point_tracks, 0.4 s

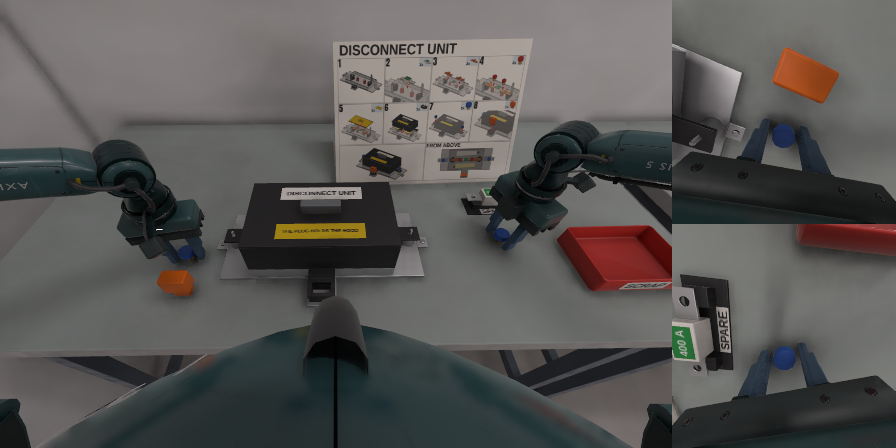R 332 23 567, 0 65 76, 35 72 -60, 38. L -286 58 540, 0 63 77, -98 14 -12, 38. Base. Head 0 50. Camera 461, 0 -64 -77
0: (531.9, 190.7, 0.476)
1: (490.0, 224.0, 0.585)
2: (510.2, 245.4, 0.550)
10: (155.5, 211.5, 0.447)
11: (170.1, 255.4, 0.537)
12: (201.8, 250.9, 0.543)
base: (0.000, 0.000, 0.000)
head: (-0.001, 0.873)

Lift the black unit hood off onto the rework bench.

0: (538.6, 177.5, 0.450)
1: (494.8, 215.9, 0.558)
2: (513.5, 235.6, 0.526)
10: (151.4, 195.6, 0.422)
11: (168.9, 243.5, 0.513)
12: (199.4, 240.8, 0.517)
